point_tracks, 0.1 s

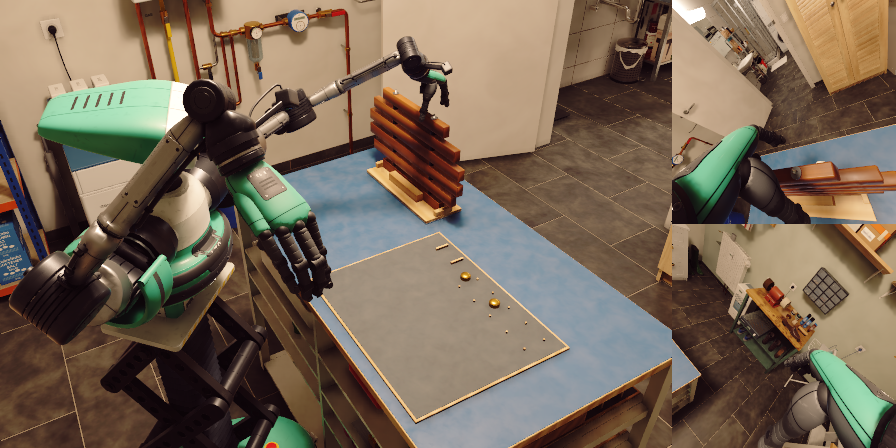R -57 48 798, 4 81 59, 69 40 -60, 96, tips 15 -12 123, 21 106 124, 4 106 125, -13 107 122, -28 104 102. L 273 -320 1738, 6 80 59, -64 48 -60, 96, tips 15 13 123, 24 -102 126, 6 -106 125, -10 -40 66, -21 -39 60. Base. Camera 1096, -5 -81 -58
0: (281.9, 180.9, 0.727)
1: (262.5, 241.6, 0.833)
2: (321.7, 281.0, 0.763)
3: (0.015, -0.012, 0.123)
4: (0.021, 0.106, 0.124)
5: (0.004, 0.106, 0.125)
6: (-0.013, 0.107, 0.122)
7: (-0.028, 0.104, 0.102)
10: (434.5, 67.2, 1.666)
11: (421.2, 116.1, 1.703)
12: (444.0, 100.5, 1.772)
13: (0.015, 0.013, 0.123)
14: (0.024, -0.102, 0.126)
15: (0.006, -0.106, 0.125)
16: (-0.010, -0.040, 0.066)
17: (-0.021, -0.039, 0.060)
base: (0.000, 0.000, 0.000)

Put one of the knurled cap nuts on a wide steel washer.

0: (282.0, 181.2, 0.727)
1: (262.6, 241.8, 0.832)
2: (321.8, 281.3, 0.763)
10: (434.1, 65.9, 1.664)
11: (420.8, 115.0, 1.700)
12: (443.7, 99.4, 1.769)
13: (0.015, 0.008, 0.124)
14: (0.024, -0.103, 0.125)
15: (0.006, -0.103, 0.125)
17: (-0.021, -0.039, 0.059)
